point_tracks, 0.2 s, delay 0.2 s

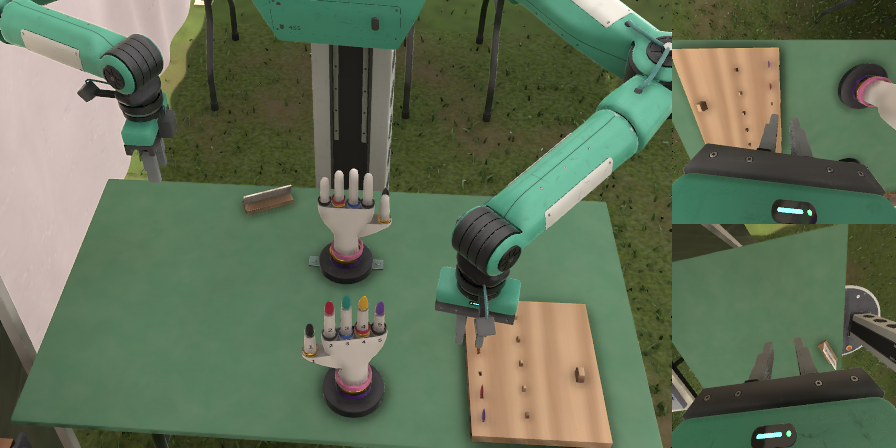R -303 -96 1351, 2 69 72, 7 -72 69, 31. L 200 167 1191, 1 70 72, -97 -17 19, 18. Base. Camera 1094, -1 -70 -71
0: (142.5, 109.8, 1.265)
1: (152.5, 176.5, 1.334)
2: (159.4, 156.3, 1.369)
10: (478.3, 283.4, 1.105)
11: (456.5, 332.7, 1.195)
12: (481.7, 337.7, 1.188)
base: (0.000, 0.000, 0.000)

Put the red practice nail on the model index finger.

0: (142.5, 109.8, 1.265)
1: (152.6, 176.5, 1.334)
2: (159.5, 156.3, 1.369)
10: (494.7, 322.9, 1.116)
11: (472.4, 371.3, 1.202)
12: (497.7, 372.5, 1.200)
